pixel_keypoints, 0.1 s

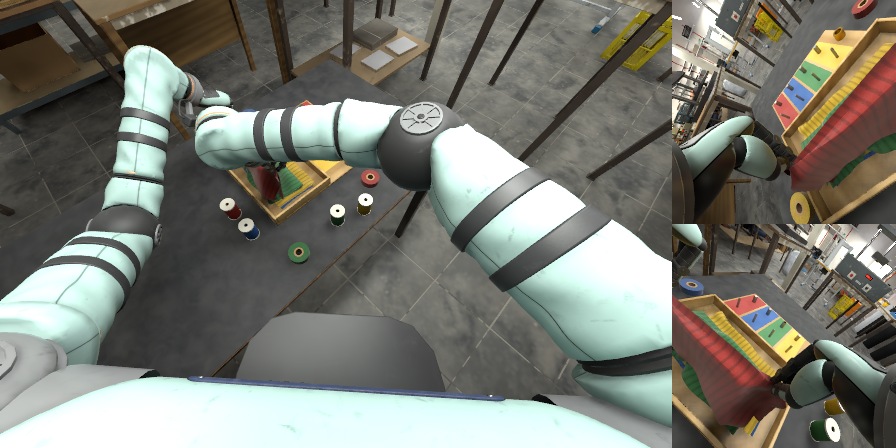R -146 -134 573, -17 37 91, 66 -64 39, 0, tips 11 34 103, 19 40 105, 2 43 103. L -285 -257 633, -17 38 91, -66 64 -39, 0, tips 9 -40 102, 18 -37 104, 1 -45 104. Base. Camera 582, -1 -44 -90

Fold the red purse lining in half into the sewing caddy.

R433364513434422510441415510t506529484i495475485m502493496 L378294513387358511393352511t509474483i496521487m503510495 B500500500
